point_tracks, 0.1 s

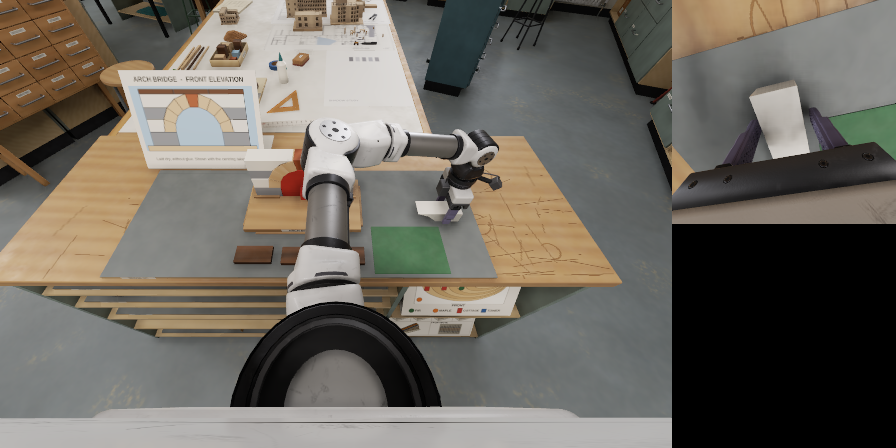R 320 -42 761, -1 58 82, -1 82 -58, 68. Base. Head 0 55. Camera 633, 0 -57 -82
0: (458.4, 180.3, 0.663)
1: (439.0, 197.8, 0.786)
2: (445.9, 220.9, 0.735)
base: (0.000, 0.000, 0.000)
head: (-0.001, 0.959)

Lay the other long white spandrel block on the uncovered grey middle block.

0: (458.4, 180.4, 0.663)
1: (439.8, 200.9, 0.779)
2: (444.8, 217.6, 0.743)
